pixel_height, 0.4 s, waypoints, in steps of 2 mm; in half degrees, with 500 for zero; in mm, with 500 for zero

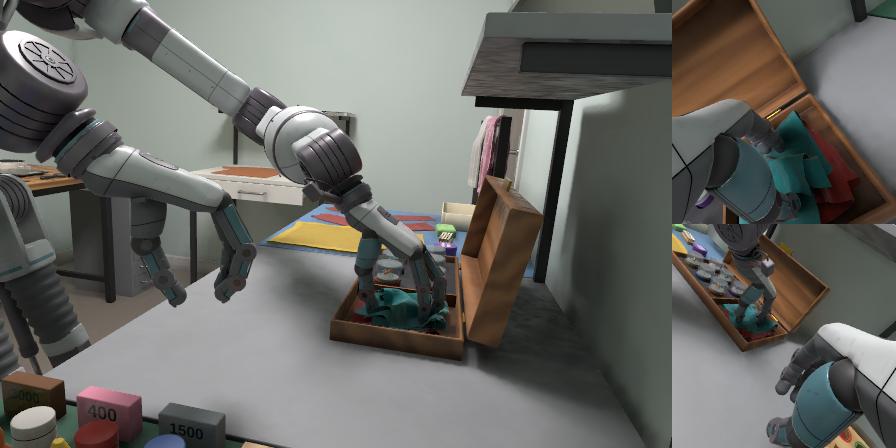R -145 190 503, 17 98 5, 95 -17 25, 30, tips 22 33 153, 30 83 154, 5 83 154. L 100 285 709, 0 100 0, -97 0 23, 68, tips 21 -35 154, 29 -117 156, 6 -129 154. Camera 1096, 1 22 98, 100 -6 0

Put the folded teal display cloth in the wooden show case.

R198284453500501501501t499499501i500501500m500500500 L387298410500500501504t500502500i500495499m500499500
